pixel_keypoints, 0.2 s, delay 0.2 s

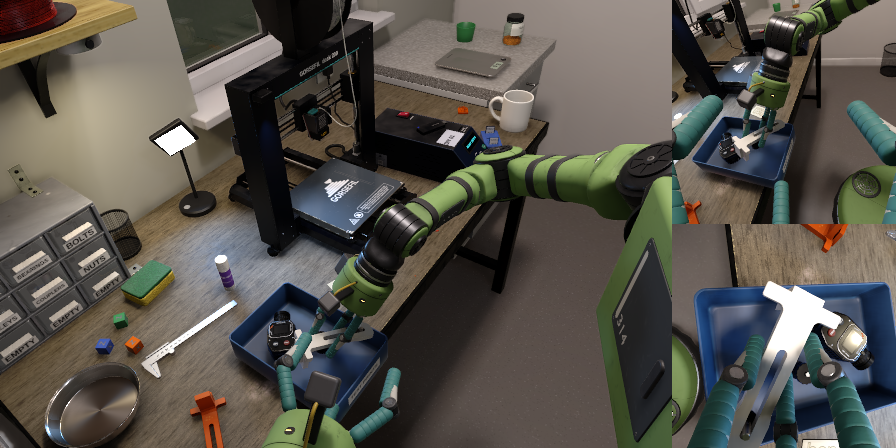R -16 190 790, -48 79 38, -87 -47 -14, 37. L 10 163 524, 31 -44 84, 90 -13 -41, 102. Camera 1511, -7 -75 -65

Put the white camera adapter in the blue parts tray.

R527611531503695528480678530 L468856500
